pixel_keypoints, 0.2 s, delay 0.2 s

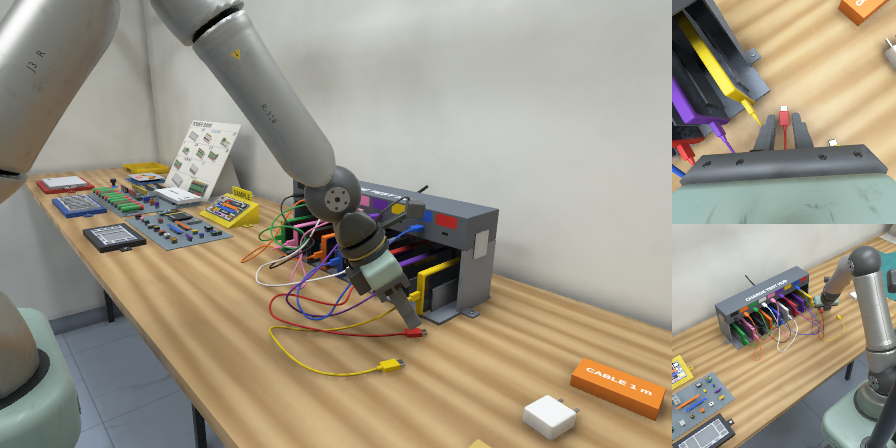R 110 137 643, 51 80 32, 16 28 -95, 23. Base. Camera 344, 1 -96 -28

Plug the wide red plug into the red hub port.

R533556507 B500500500
